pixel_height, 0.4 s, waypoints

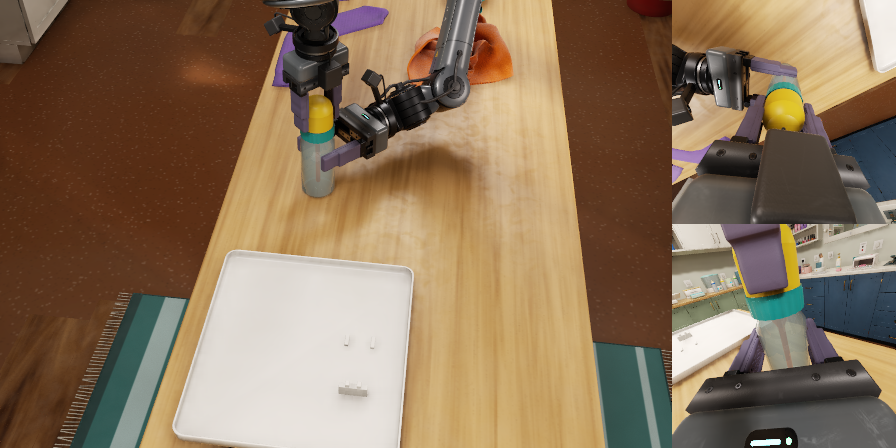R -30 862 1056, -79 0 -61, -61 0 79, 56. L -28 788 1058, 0 100 0, -79 0 -61, 51. Camera 947, 0 70 71, 100 0 0

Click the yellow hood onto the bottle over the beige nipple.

R315151085500500500495 L317112163500500500491
